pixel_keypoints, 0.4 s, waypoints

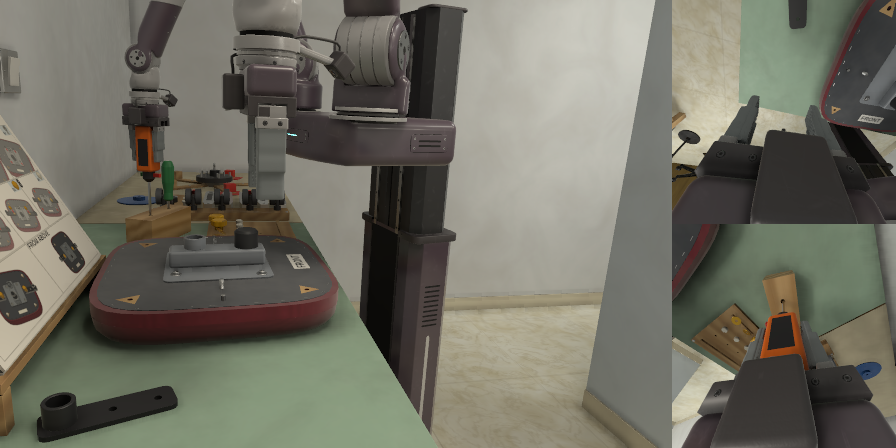R -454 -164 1208, -5 97 25, -98 -10 20, 46. L -79 -47 560, -4 97 23, -27 -24 93, 68. Base. Camera 1156, 4 -97 -23

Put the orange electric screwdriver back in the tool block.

R310326501323402502302400500 L431270500425427500435446500 B500500500
